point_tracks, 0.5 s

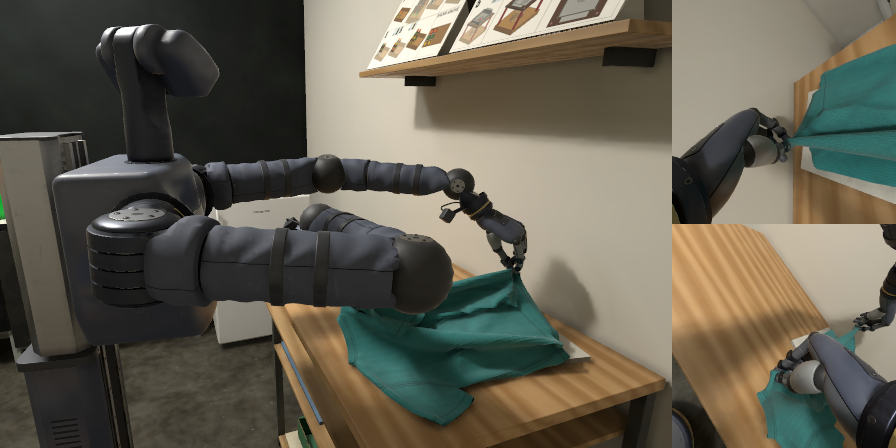R 34 162 931, 2 96 27, 68 -21 70, 0, tips 14 43 125, 22 51 126, 1 51 125, -13 47 122, -27 49 109. L 397 97 999, 24 87 44, -75 -12 65, 0, tips 17 -54 122, 21 -67 126, 5 -39 121, -13 -49 122, -28 -51 109. Base. Camera 1300, -1 -97 -26
0: (349.7, 245.0, 0.899)
1: (347.5, 299.4, 0.924)
2: (353.5, 296.3, 0.938)
3: (0.014, 0.043, 0.125)
4: (0.022, 0.051, 0.126)
5: (0.001, 0.051, 0.125)
6: (-0.013, 0.047, 0.122)
7: (-0.027, 0.049, 0.109)
10: (502.6, 219.9, 0.947)
11: (502.1, 264.1, 1.006)
12: (510.8, 265.7, 0.993)
13: (0.017, -0.054, 0.122)
14: (0.021, -0.067, 0.126)
15: (0.005, -0.039, 0.121)
16: (-0.013, -0.049, 0.122)
17: (-0.028, -0.051, 0.109)
base: (0.000, 0.000, 0.000)

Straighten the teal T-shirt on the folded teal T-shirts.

0: (347.7, 258.2, 0.926)
1: (345.6, 310.6, 0.951)
2: (351.5, 307.5, 0.965)
3: (0.021, 0.084, 0.101)
4: (0.019, 0.026, 0.113)
5: (0.005, 0.039, 0.119)
10: (495.7, 231.6, 0.974)
11: (495.5, 274.1, 1.033)
12: (503.9, 275.7, 1.019)
13: (0.021, -0.083, 0.103)
14: (0.020, -0.044, 0.118)
15: (0.005, -0.036, 0.119)
